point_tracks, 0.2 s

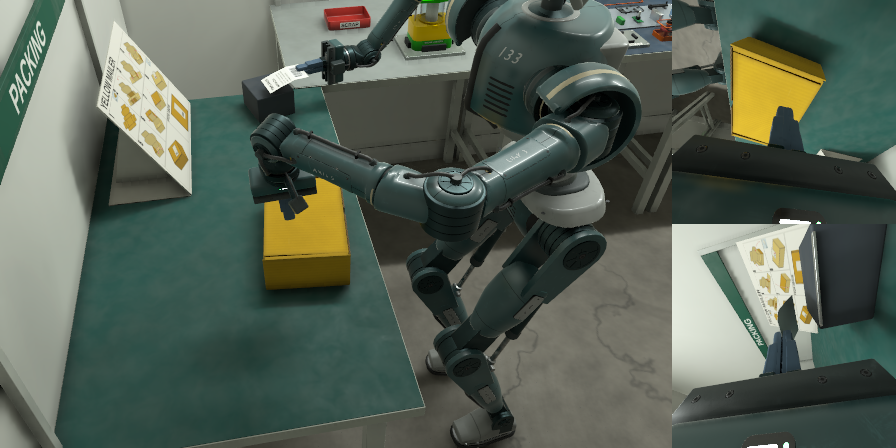R -95 -418 1661, -89 31 -34, 0 74 67, 0. L -88 -22 1146, 4 55 84, -98 17 -6, 0. Base. Camera 1737, -1 -74 -67
0: (339.1, 59.1, 1.702)
1: (299.7, 65.3, 1.655)
2: (300.0, 72.1, 1.668)
10: (280.3, 171.6, 1.045)
11: (282.5, 212.2, 1.145)
12: (293.1, 210.4, 1.146)
base: (0.000, 0.000, 0.000)

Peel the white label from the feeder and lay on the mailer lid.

0: (342.4, 65.3, 1.652)
1: (301.2, 71.1, 1.608)
2: (301.5, 77.9, 1.621)
10: (280.4, 171.5, 1.045)
11: (282.6, 212.1, 1.145)
12: (293.2, 210.2, 1.146)
